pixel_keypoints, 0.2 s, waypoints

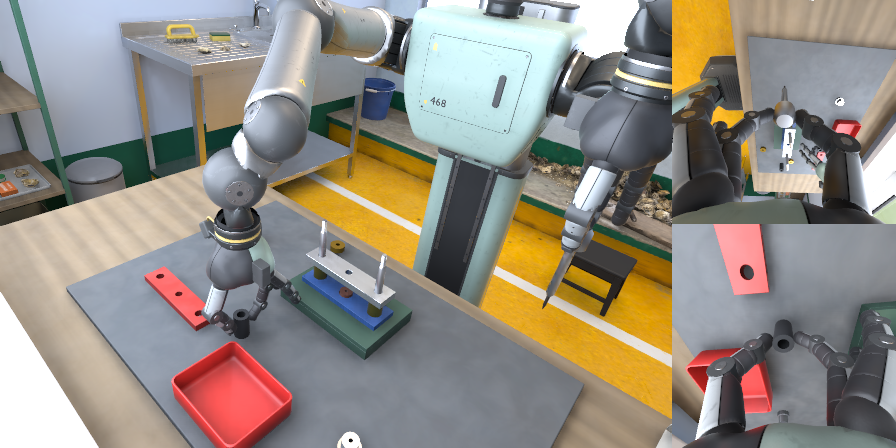R -141 140 658, -8 83 55, 68 -35 64, 23, tips 0 -22 145, 23 87 140, 0 19 147, -23 87 141. L 262 6 470, -9 83 54, -68 35 -65, 20, tips 0 21 145, 23 -78 145, 0 -17 146, -23 -78 145. Base. Camera 532, 8 -84 -54

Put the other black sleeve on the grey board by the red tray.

R403542499390651492421623506t500491500i500507496m500509500r500508494 L793347498738513509746500490t500488496i500499500m500520491r500499500 B500500500
